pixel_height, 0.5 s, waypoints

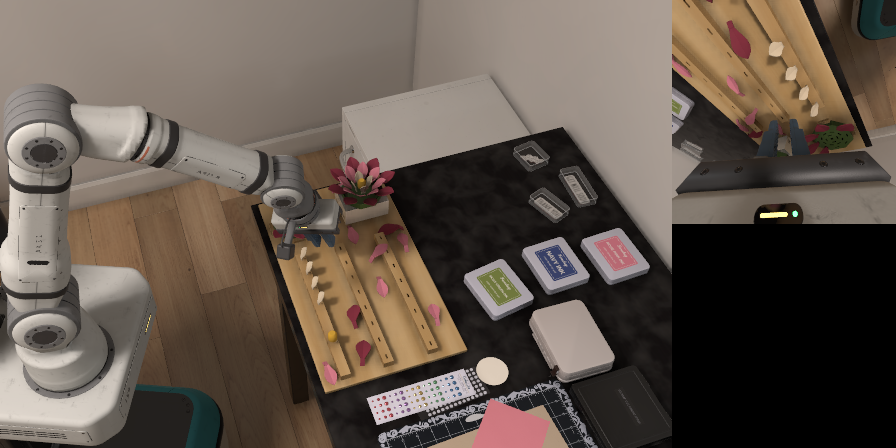R -42 1165 948, 27 94 23, -95 22 21, 16. Base. Camera 1258, -1 76 65, 100 2 0

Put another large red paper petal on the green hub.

R346310059468477492499 B500500500
